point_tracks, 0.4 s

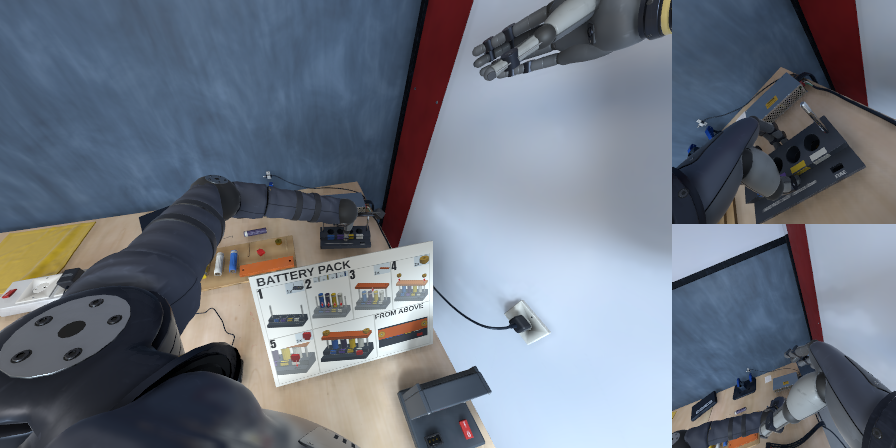R 211 -227 320, -78 23 58, 29 -69 67, 96, tips 15 -12 123, 21 106 124, 4 106 125, -13 107 122, -28 104 102. L 34 28 835, -1 69 72, 3 72 -69, 44, tips 16 -16 125, 23 -75 125, 7 -75 125, -10 -40 61, -21 -39 55. Base. Head 29 46. Camera 681, 0 -70 -72
0: (615.3, -10.5, 0.251)
1: (494.0, 70.0, 0.281)
2: (481.4, 52.0, 0.359)
3: (0.015, -0.012, 0.123)
4: (0.021, 0.106, 0.124)
5: (0.004, 0.106, 0.125)
6: (-0.013, 0.107, 0.122)
7: (-0.028, 0.104, 0.102)
10: (345.6, 205.9, 0.749)
11: (344.8, 237.3, 0.813)
12: (343.8, 224.2, 0.857)
13: (0.016, -0.016, 0.125)
14: (0.023, -0.075, 0.125)
15: (0.007, -0.075, 0.125)
16: (-0.010, -0.040, 0.061)
17: (-0.021, -0.039, 0.055)
base: (0.000, 0.000, 0.000)
head: (0.498, 0.798)

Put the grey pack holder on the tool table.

0: (615.0, -11.1, 0.250)
1: (493.4, 69.8, 0.281)
2: (480.9, 51.7, 0.358)
10: (320.0, 205.8, 0.723)
11: (321.1, 236.6, 0.793)
12: (321.6, 226.2, 0.827)
13: (0.018, -0.050, 0.115)
14: (0.022, -0.058, 0.121)
15: (0.006, -0.058, 0.119)
16: (-0.010, -0.041, 0.057)
17: (-0.021, -0.040, 0.053)
